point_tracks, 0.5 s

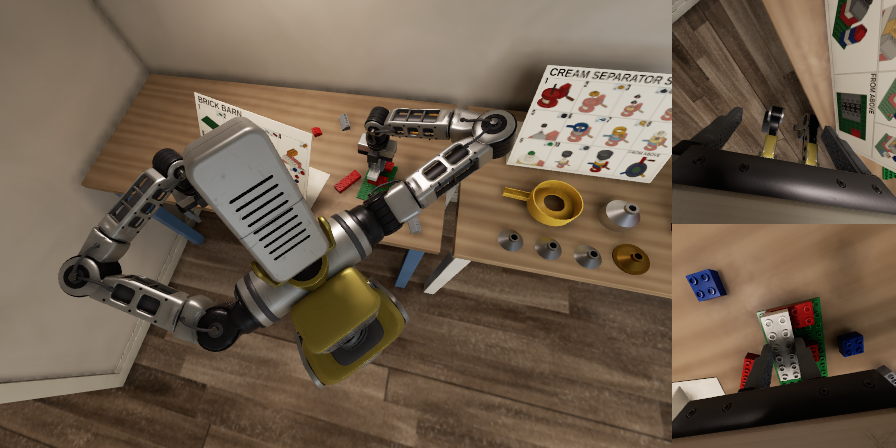R 136 -196 1003, 10 39 91, 92 32 -24, 31. L -350 -51 866, 10 39 92, 82 -56 15, 110. Base. Camera 907, -10 -39 -92
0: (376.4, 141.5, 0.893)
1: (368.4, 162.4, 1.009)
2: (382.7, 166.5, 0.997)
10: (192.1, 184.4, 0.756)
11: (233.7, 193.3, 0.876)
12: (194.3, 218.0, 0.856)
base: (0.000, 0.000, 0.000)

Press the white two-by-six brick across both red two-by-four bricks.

0: (376.2, 142.9, 0.898)
1: (372.3, 164.6, 1.010)
2: (377.9, 166.2, 1.005)
10: (192.1, 184.4, 0.756)
11: (233.7, 193.3, 0.876)
12: (194.3, 217.9, 0.856)
